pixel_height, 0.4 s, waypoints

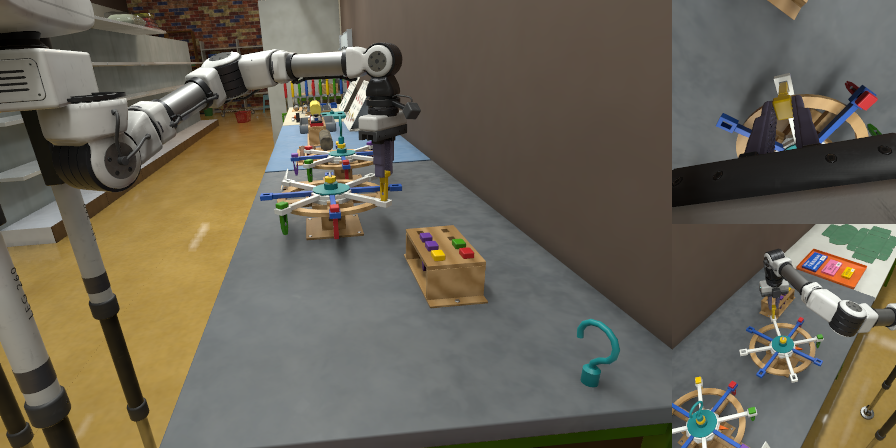R 91 230 900, -1 100 1, -67 0 -74, 19. Base. Camera 402, -2 36 93, 100 6 0

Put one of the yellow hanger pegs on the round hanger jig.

R383174161500500500481 B500500500
